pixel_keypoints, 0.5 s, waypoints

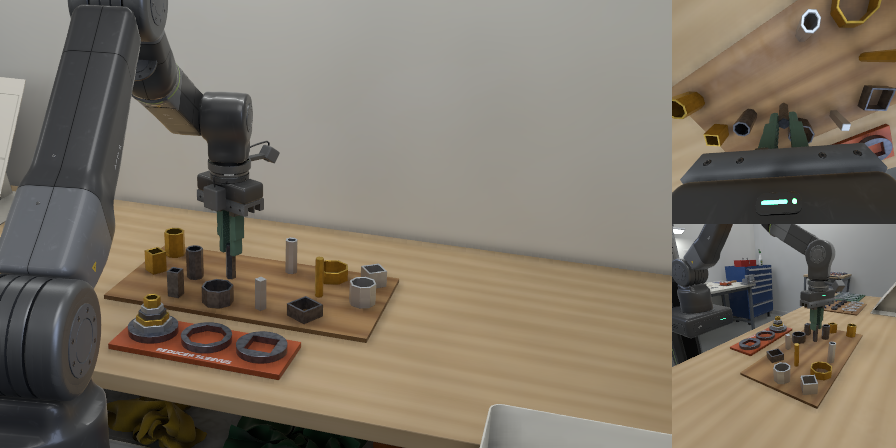R -176 37 1502, -3 93 37, 77 26 -58, 14. Base. Camera 1476, 3 -93 -37

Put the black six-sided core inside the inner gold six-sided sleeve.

R359399433354505433368510438 B500500500
